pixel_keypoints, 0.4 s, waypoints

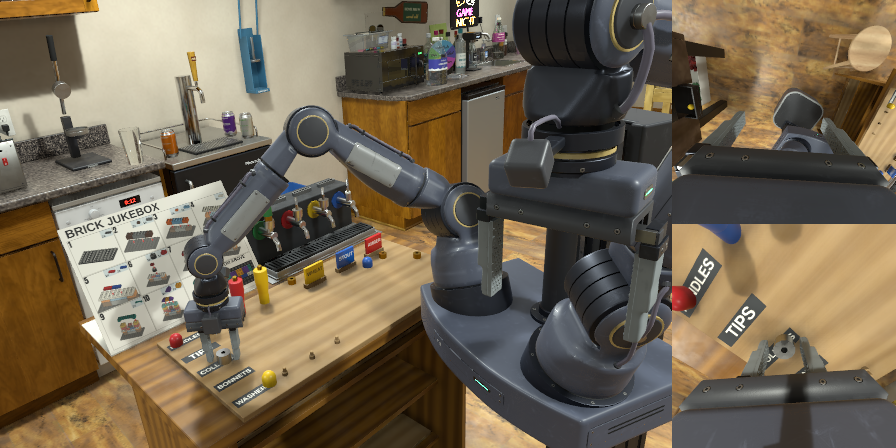R -232 268 1106, 9 92 38, 100 -9 -2, 44. L 187 64 453, 9 92 38, -72 -21 66, 110. Base. Camera 674, -8 -92 -38

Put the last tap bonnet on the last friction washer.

R378617500378693500397691501 L730407500 B500500500
